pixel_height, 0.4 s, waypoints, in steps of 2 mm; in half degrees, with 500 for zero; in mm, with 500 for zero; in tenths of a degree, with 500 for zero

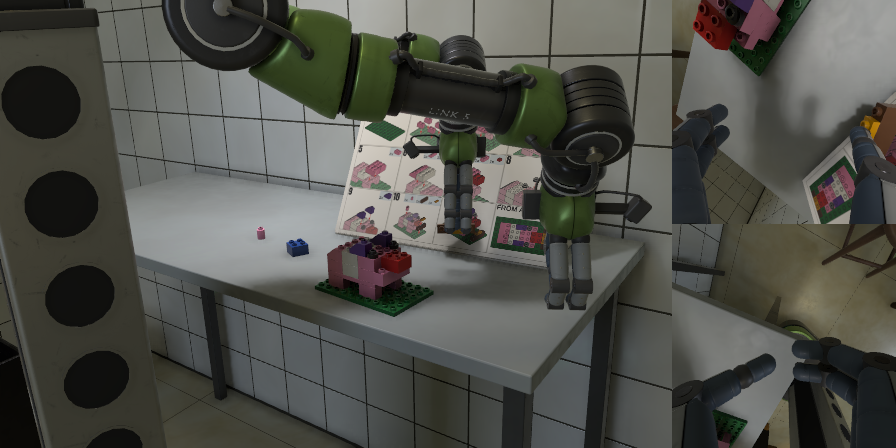R 243 322 656, 0 100 0, -16 0 -99, 14, tips 0 -16 129, 12 15 130, -12 15 130. L 173 307 917, -6 96 -29, 16 29 94, 121, tips 0 76 145, 12 -62 147, -12 -62 147. Base. Camera 1138, -2 31 95, 100 6 0

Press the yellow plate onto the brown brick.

R558299408500500500499t500500500i500500500m500500500 L392216412506460500482t500500500i500518499m500518499 B500500500
